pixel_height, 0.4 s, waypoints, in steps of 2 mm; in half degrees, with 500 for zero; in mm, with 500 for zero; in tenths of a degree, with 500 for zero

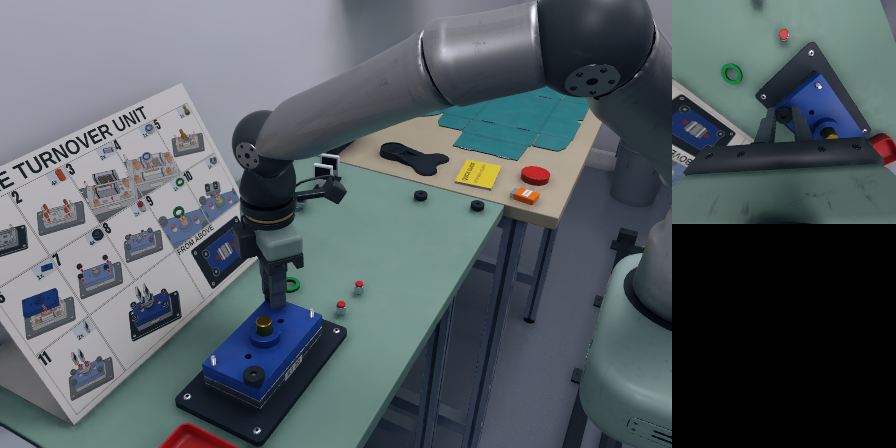R -78 538 658, 0 100 0, 42 0 -91, 22. Base. Camera 1467, 1 54 84, 100 -1 0

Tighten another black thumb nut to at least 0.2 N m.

R273292463500594500478 B500499500
